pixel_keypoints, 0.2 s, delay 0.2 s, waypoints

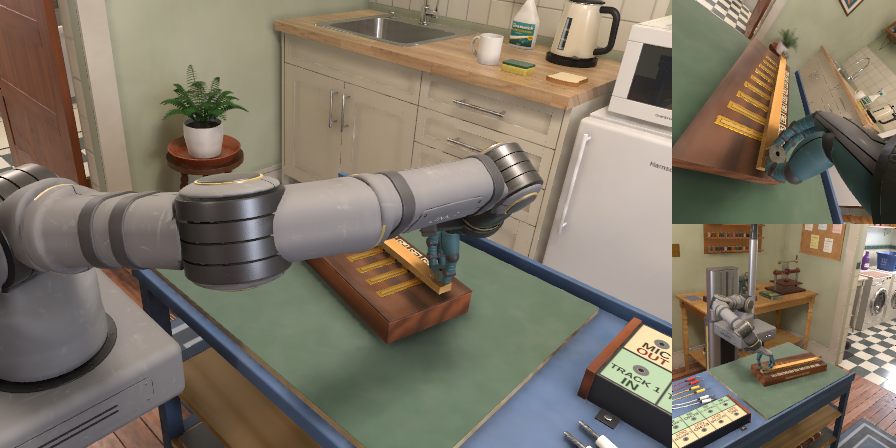R 150 63 804, -4 87 48, -13 -49 86, 23, tips 13 21 104, 20 57 106, 6 57 105. Base. Camera 540, 5 -87 -49

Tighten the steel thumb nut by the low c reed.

R616453500609573513598560490t500506498i499493498m500495499 B500500500
